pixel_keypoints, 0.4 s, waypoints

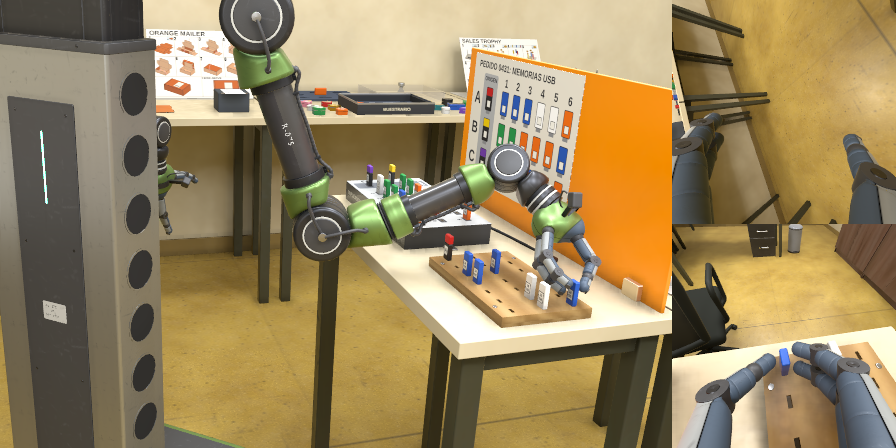R 383 95 1204, 6 84 -55, -97 -8 -22, 17, tips 0 -18 145, 12 17 146, -12 17 146. L -398 -53 1892, 24 46 86, -30 87 -39, 126, tips 0 75 145, 12 -74 147, -12 -74 147. Base. Camera 1263, 5 -95 -31

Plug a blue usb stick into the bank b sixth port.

R717502503741595502724593503t500500500i500499500m500500500 L323432500 B500500500
